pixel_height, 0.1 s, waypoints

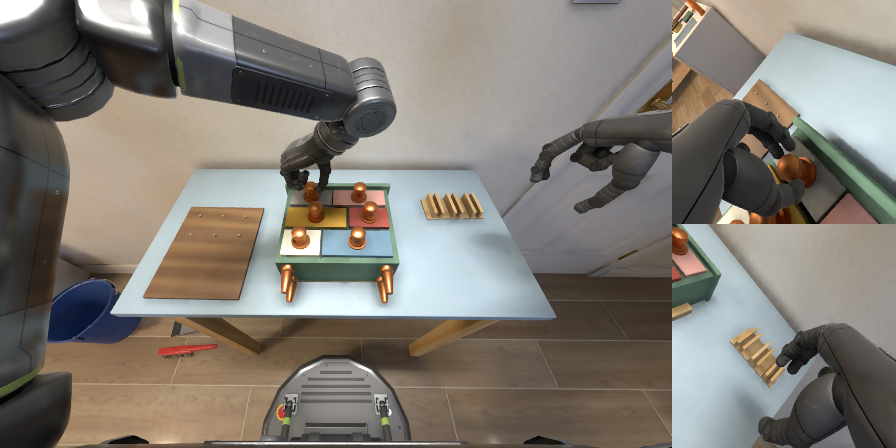R 342 239 247, 0 100 0, -33 0 94, 55, tips 15 12 125, 24 81 125, 6 82 125, -10 40 66, -22 39 59. L -57 332 355, 0 100 0, 95 0 -32, 30, tips 15 -25 125, 24 -69 125, 6 -69 125, -10 -40 66, -21 -39 59. Base. Head 0 46. Camera 469, 0 80 60, 100 0 0

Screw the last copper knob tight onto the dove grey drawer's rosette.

R561187229501501500501t500499500i500500500m500500500r500500500l500501500 L309184137500501500490t500497500i500504500m500506500r500500500l500500499 B500500500 E501500
